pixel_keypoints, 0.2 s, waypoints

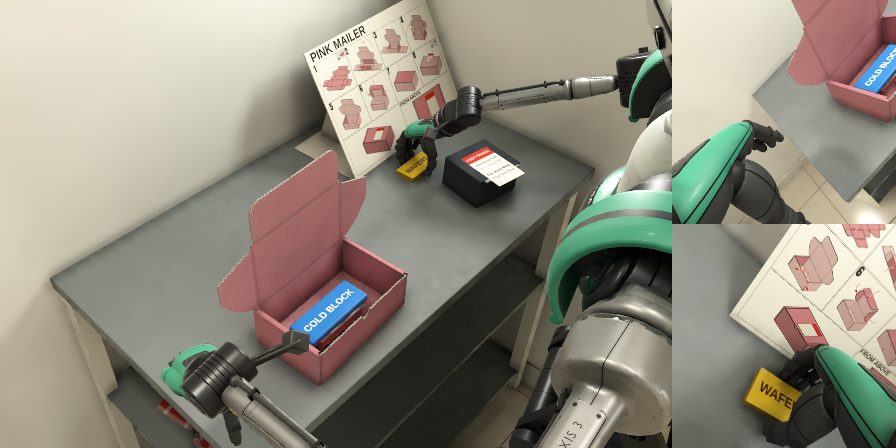R 181 -135 1587, 0 73 68, -74 -46 50, 53, tips 15 12 124, 21 81 126, 4 80 126, -12 80 121, -27 83 111. L -160 240 941, 2 73 68, 52 58 -63, 96, tips 15 12 123, 21 -106 124, 4 -107 125, -12 -106 122, -29 -104 102. Base. Camera 983, 0 -74 -67

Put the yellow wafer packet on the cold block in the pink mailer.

R583344500590419501567401499t500504500i500495500m500494500r500495500l499507498 L368683500t500500500i500501500m500500500r500500500l500500500 B500500500
